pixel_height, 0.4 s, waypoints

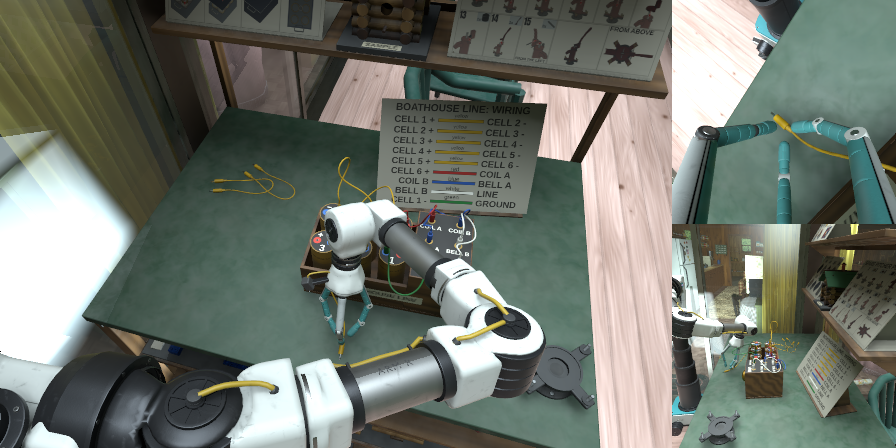R -16 945 431, -6 94 -32, 16 33 93, 22, tips 0 -17 199, 15 9 199, -15 9 199. Base. Camera 992, -3 78 62, 100 3 0

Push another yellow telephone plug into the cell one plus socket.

R341343024498504500499t500500499i500500500m501501500 B500500500
